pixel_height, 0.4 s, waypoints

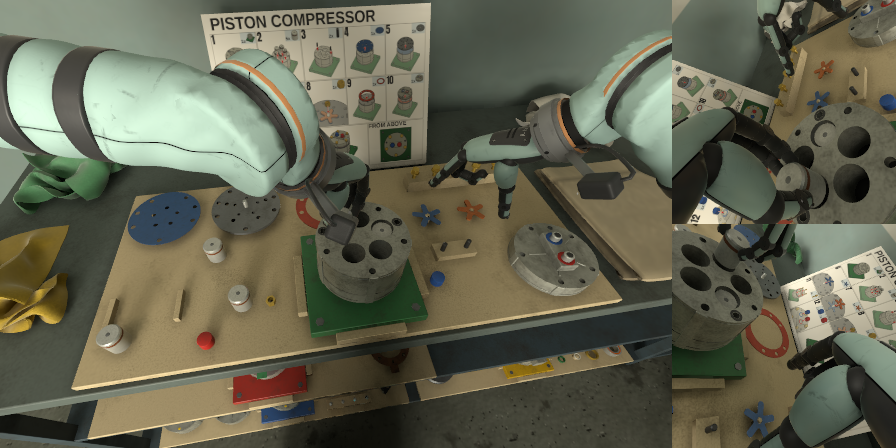R 181 307 296, 0 100 0, -81 0 58, 61, tips 13 -10 103, 13 89 104, 6 36 62. L 10 296 249, 0 100 0, -58 0 -81, 22, tips 12 -22 104, 18 -56 105, 3 -57 104. Base. Head -1 37. Camera 460, 0 78 63, 100 0 0

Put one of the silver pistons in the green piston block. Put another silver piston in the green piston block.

R466195153500500500501t500500500i499500501m500500500 L342219157500500500485t503475491i498517493m500508497 B500500500
